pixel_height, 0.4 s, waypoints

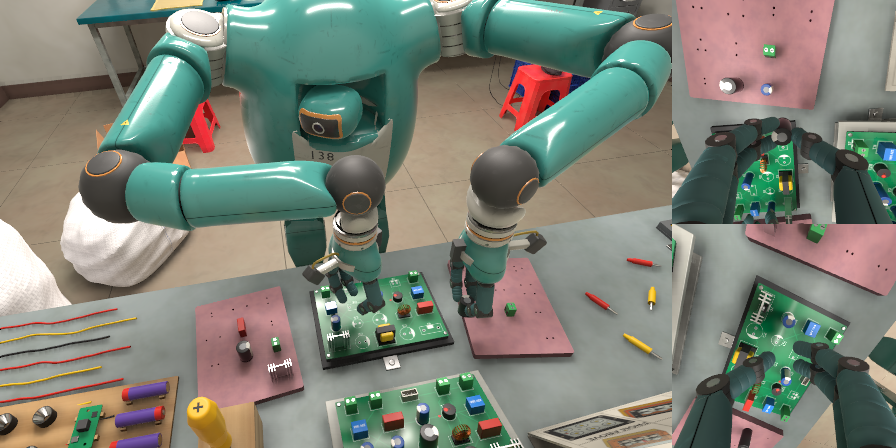R 10 519 392, -1 100 3, -62 -3 78, 19, tips 0 -18 145, 12 18 146, -12 17 147. L 184 505 373, 1 100 1, 6 1 -100, 11, tips 0 15 145, 12 -13 146, -12 -14 147. Base. Camera 594, -3 67 74, 100 4 0

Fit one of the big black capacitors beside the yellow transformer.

R294303075500430499499t500500500i500500500m500500500 L418295089502592500489t500484493i500513495m500514495
